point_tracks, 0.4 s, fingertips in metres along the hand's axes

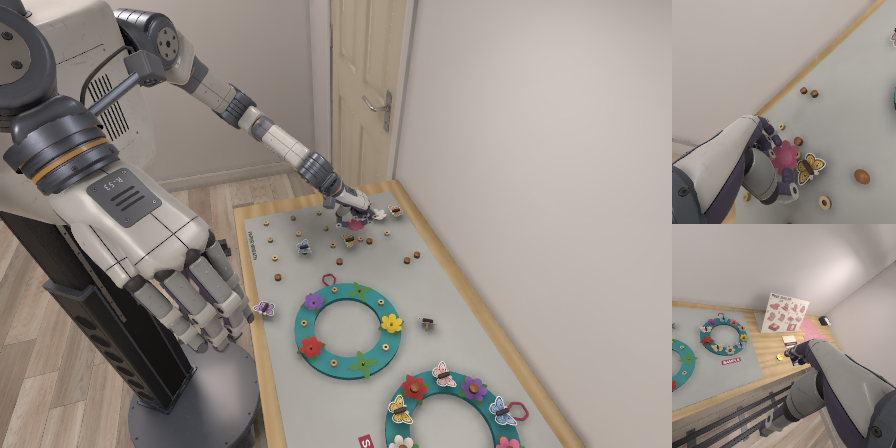R -138 65 362, 0 73 68, 87 34 -37, 96, tips 15 -12 123, 21 106 124, 4 106 125, -13 107 122, -28 104 102. L 53 7 1068, 0 73 68, -99 12 -13, 22, tips 16 -21 107, 16 -73 108, 7 -43 71, -9 -41 63, -21 -39 56. Base. Camera 800, 0 -73 -68
0: (151.3, 192.5, 0.281)
1: (151.3, 267.4, 0.383)
2: (238.7, 316.5, 0.341)
3 thumb: (0.015, -0.012, 0.123)
4 index: (0.021, 0.106, 0.124)
5 middle: (0.004, 0.106, 0.125)
6 ring: (-0.013, 0.107, 0.122)
7 little: (-0.028, 0.104, 0.102)
10: (355.4, 192.2, 0.987)
11: (346.6, 226.3, 1.066)
12: (360.9, 224.5, 1.071)
13 thumb: (0.016, -0.021, 0.107)
14 index: (0.016, -0.073, 0.108)
15 middle: (0.007, -0.043, 0.071)
16 ring: (-0.009, -0.041, 0.063)
17 little: (-0.021, -0.039, 0.056)
base: (0.000, 0.000, 0.000)

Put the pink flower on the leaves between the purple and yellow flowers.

0: (151.3, 192.5, 0.281)
1: (151.3, 267.3, 0.383)
2: (238.7, 316.4, 0.341)
10: (358.0, 219.4, 0.908)
11: (348.5, 252.6, 0.991)
12: (363.5, 253.2, 0.990)
13 thumb: (0.016, -0.023, 0.106)
14 index: (0.016, -0.071, 0.108)
16 ring: (-0.010, -0.041, 0.063)
